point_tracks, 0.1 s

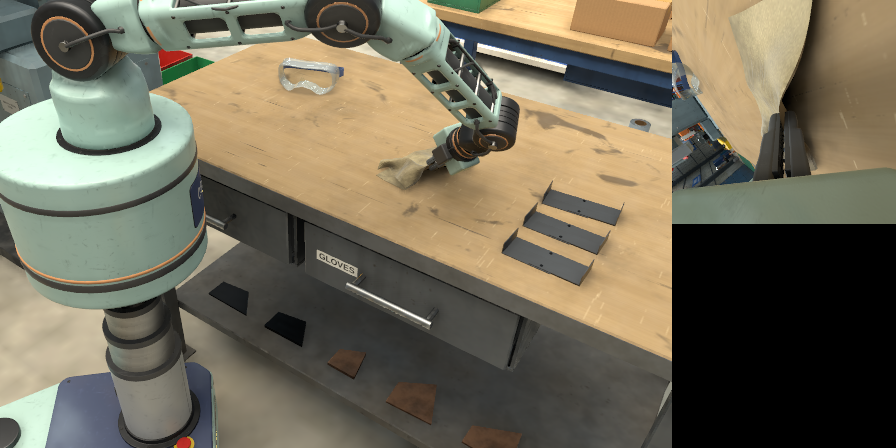R 192 -119 1302, -39 25 89, 40 91 -8, 2. Camera 875, 2 -80 -60
0: (459.5, 145.5, 1.196)
1: (424.5, 161.4, 1.303)
2: (428.9, 170.9, 1.301)

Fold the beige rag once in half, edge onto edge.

0: (463.7, 153.4, 1.193)
1: (427.3, 166.2, 1.300)
2: (431.2, 175.7, 1.299)
